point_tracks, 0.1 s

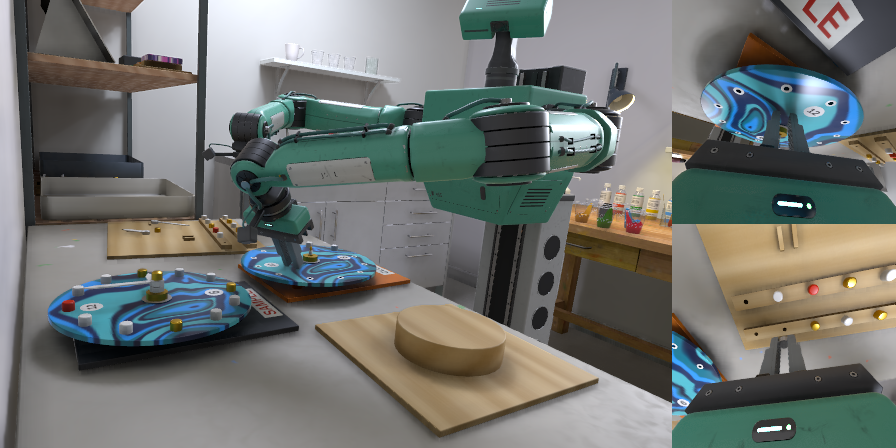R -222 -23 1139, -8 98 19, -43 -21 88, 12. L -81 67 866, 20 76 62, -86 -16 48, 13. Base. Camera 292, 8 -98 -19
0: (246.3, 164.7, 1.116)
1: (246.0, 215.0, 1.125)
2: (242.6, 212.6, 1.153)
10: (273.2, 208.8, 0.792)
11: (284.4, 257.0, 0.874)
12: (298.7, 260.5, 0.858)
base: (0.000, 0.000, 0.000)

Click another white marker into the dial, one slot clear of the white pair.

0: (255.4, 154.7, 1.091)
1: (254.4, 205.8, 1.106)
2: (252.1, 204.3, 1.123)
10: (273.2, 212.5, 0.793)
11: (284.2, 260.5, 0.875)
12: (298.5, 264.0, 0.860)
